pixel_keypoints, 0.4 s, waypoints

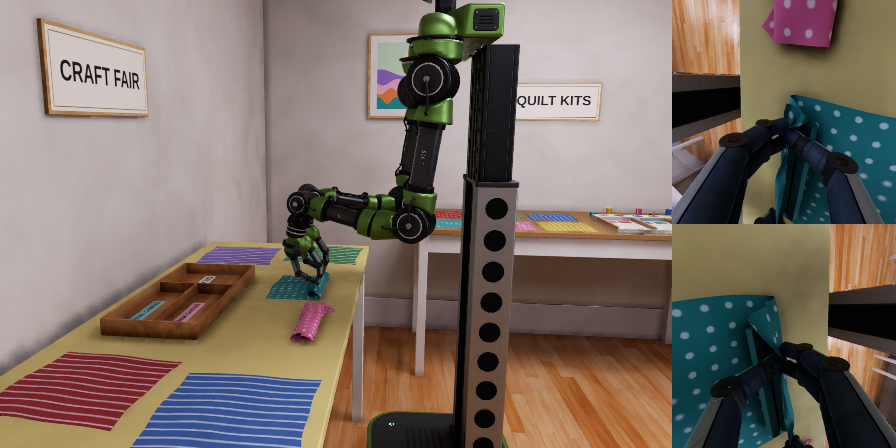R -47 139 1830, 45 88 13, 89 -42 -18, 0, tips 0 -7 146, 12 4 147, -12 4 147. L -62 167 1680, 45 88 13, -89 43 16, 0, tips 0 7 146, 12 -3 147, -12 -4 147. Base. Camera 1326, 1 -98 -18

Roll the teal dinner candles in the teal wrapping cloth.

R460520503477567502483563502t500518491i500486493m500486493 L452535503471587501477582501t500483492i500514493m500513494 B500500500
